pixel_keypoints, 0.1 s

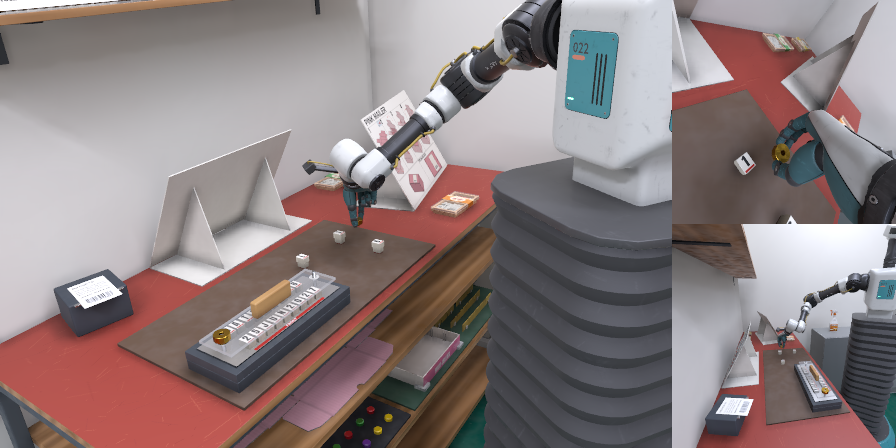R 51 -13 1455, 7 91 40, 21 -41 89, 23, tips 14 28 124, 24 65 125, 7 67 125, -10 41 59, -21 41 53. Base. Camera 637, -7 -91 -40

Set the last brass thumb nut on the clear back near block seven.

R507431465510502470509496462t502513497i499493498m499495498r500500499l500500498 B500500500
